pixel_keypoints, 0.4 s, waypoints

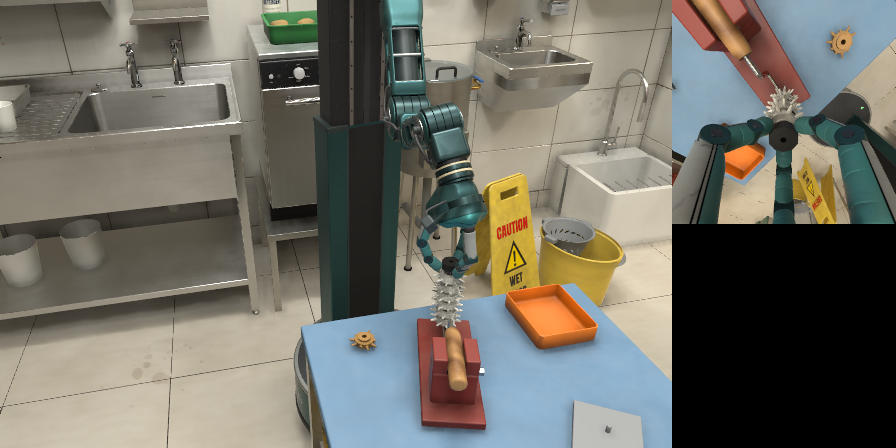R 201 69 987, 2 87 49, -37 -45 81, 28, tips 0 -22 153, 19 11 152, -19 11 152. Base. Camera 1591, -2 -86 -50

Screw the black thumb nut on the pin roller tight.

R619468499627564509598552492t500497499i502501500m498501500 B500500500
